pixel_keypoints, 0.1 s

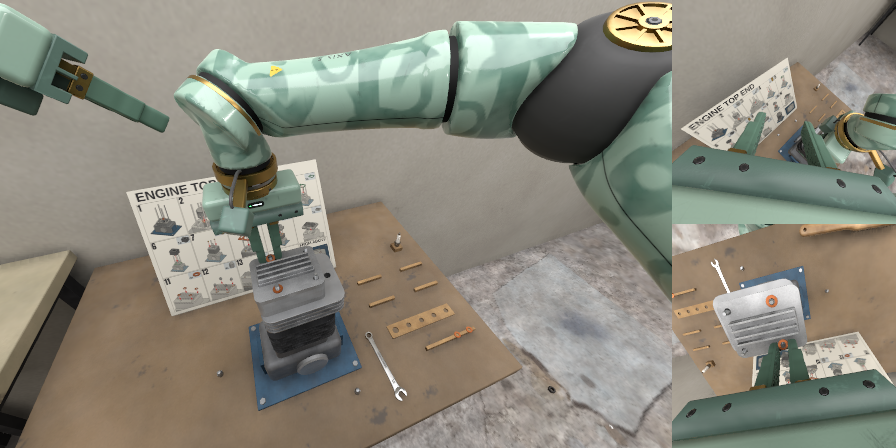R -102 42 382, 0 75 66, -94 23 -26, 13. L -233 -131 300, 39 15 91, 83 37 -42, 51. Base. Head 0 41. Camera 566, 0 -75 -66

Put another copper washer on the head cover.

R415441500446535503418546497 L140208499 B500500500
